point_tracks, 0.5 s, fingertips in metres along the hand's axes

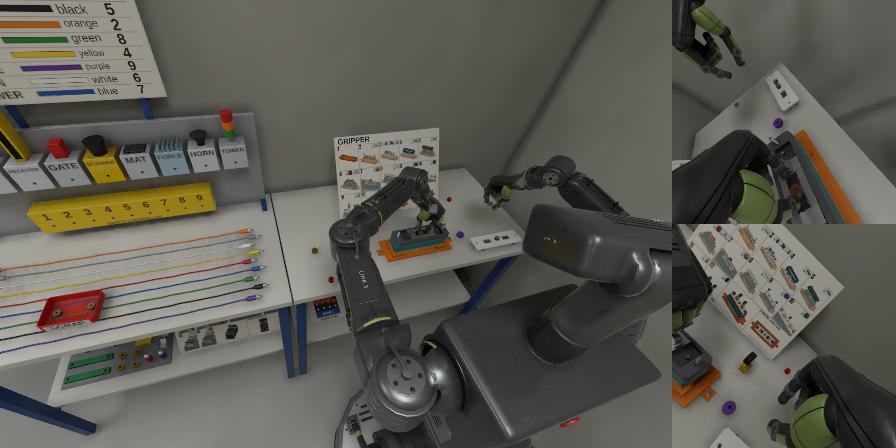R 513 -70 991, -6 69 72, -43 -67 61, 9, tips 15 29 125, 15 64 125, 6 43 74, -10 40 66, -21 39 60. L 294 10 1002, -14 70 70, -95 11 -30, 9, tips 15 -30 125, 15 -65 126, 7 -43 74, -10 -40 66, -21 -39 59. Base. Camera 815, 7 -69 -72
0: (507.6, 172.1, 0.904)
1: (493.8, 204.5, 0.982)
2: (487.2, 198.9, 0.999)
3 thumb: (0.015, 0.029, 0.125)
4 index: (0.015, 0.064, 0.125)
5 middle: (0.006, 0.043, 0.074)
6 ring: (-0.010, 0.040, 0.066)
7 little: (-0.021, 0.039, 0.060)
10: (436.5, 198.8, 0.918)
11: (419.3, 226.6, 0.998)
12: (426.8, 225.6, 1.006)
13 thumb: (0.015, -0.030, 0.125)
14 index: (0.015, -0.065, 0.126)
15 middle: (0.007, -0.043, 0.074)
16 ring: (-0.010, -0.040, 0.066)
17 little: (-0.021, -0.039, 0.059)
base: (0.000, 0.000, 0.000)

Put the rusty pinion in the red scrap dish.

0: (507.6, 172.1, 0.904)
1: (493.7, 204.5, 0.982)
2: (487.1, 199.0, 1.000)
3 thumb: (0.014, 0.029, 0.125)
7 little: (-0.022, 0.039, 0.059)
10: (433.7, 204.4, 0.936)
11: (416.8, 230.9, 1.016)
12: (424.2, 230.0, 1.025)
14 index: (0.015, -0.064, 0.126)
16 ring: (-0.010, -0.041, 0.065)
17 little: (-0.022, -0.039, 0.060)
